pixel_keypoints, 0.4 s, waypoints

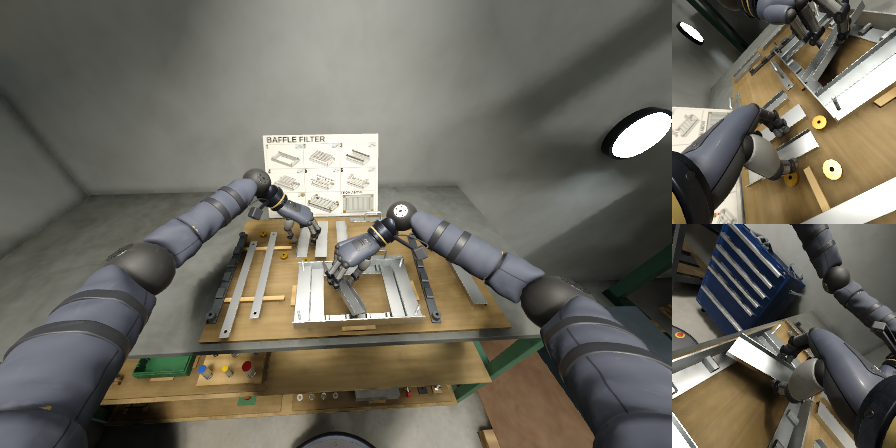R 18 148 572, -31 80 51, -84 2 -55, 30, tips 15 23 124, 24 68 125, 7 68 125, -10 40 60, -21 39 54. L -106 48 708, 0 76 65, -100 -1 2, 42, tips 15 -19 125, 24 -75 126, 6 -75 125, -10 -40 66, -22 -39 60. Base. Camera 1400, 0 -76 -65

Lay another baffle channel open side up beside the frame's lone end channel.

R526524475515578472503580488t503530489i498483495m499487494r500501497l500501497 L462476499457521499473522499t500500500i500500500m500500500r500500499l500500500 B500500500
